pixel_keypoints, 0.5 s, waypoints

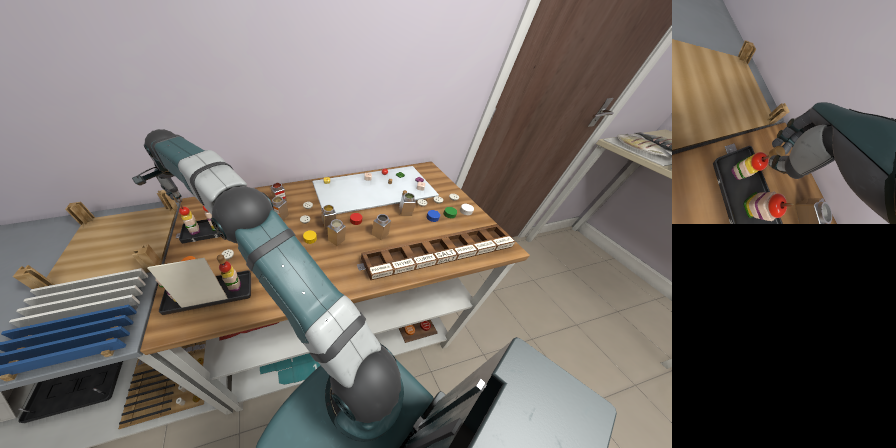R -508 -88 801, 0 72 70, -72 -48 50, 11, tips 15 33 124, 24 58 125, 6 59 125. Base. Head -42 44. Camera 1521, 0 -72 -69

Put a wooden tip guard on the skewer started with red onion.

R323413510343464512341459506t501507499i499496499m500498500 B500500500
